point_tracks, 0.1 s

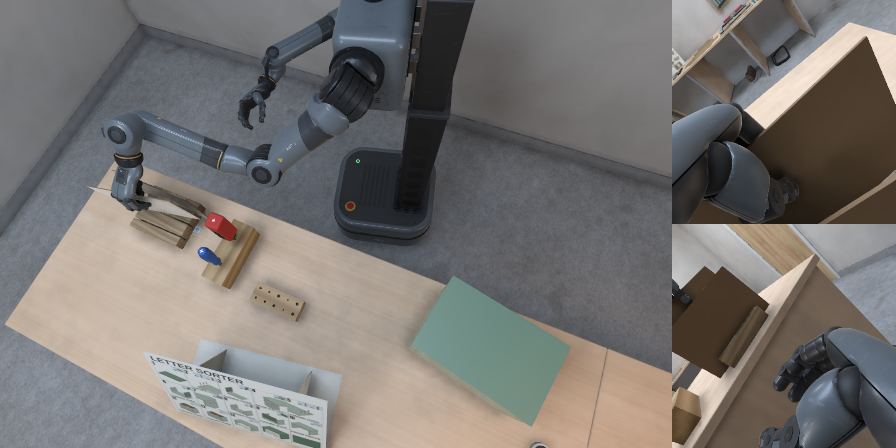R -283 -355 1291, 18 96 -23, -95 23 20, 36, tips 17 21 124, 26 73 125, 6 73 124, -15 73 121. L -553 -70 1060, 9 38 92, 40 -86 32, 0, tips 18 -43 121, 24 -56 125, 6 -54 124, -13 -51 120. Base. Camera 1094, -9 -34 -94
0: (248.4, 89.3, 1.318)
1: (260.3, 117.6, 1.285)
2: (245.5, 122.2, 1.297)
3: (0.017, 0.021, 0.124)
4: (0.026, 0.073, 0.125)
5: (0.006, 0.073, 0.124)
6: (-0.015, 0.073, 0.121)
10: (112.7, 177.6, 0.950)
11: (141.5, 195.3, 1.063)
12: (137.6, 201.3, 1.057)
13: (0.018, -0.043, 0.121)
14: (0.024, -0.056, 0.125)
15: (0.006, -0.054, 0.124)
16: (-0.013, -0.051, 0.120)
base: (0.000, 0.000, 0.000)

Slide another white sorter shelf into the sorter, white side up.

0: (248.5, 89.3, 1.318)
1: (260.4, 117.5, 1.285)
2: (245.6, 122.1, 1.296)
10: (113.1, 173.6, 0.930)
11: (137.4, 199.4, 1.036)
12: (132.8, 204.9, 1.026)
13: (0.025, -0.081, 0.096)
14: (0.022, -0.027, 0.109)
15: (0.006, -0.040, 0.116)
16: (-0.012, -0.045, 0.117)
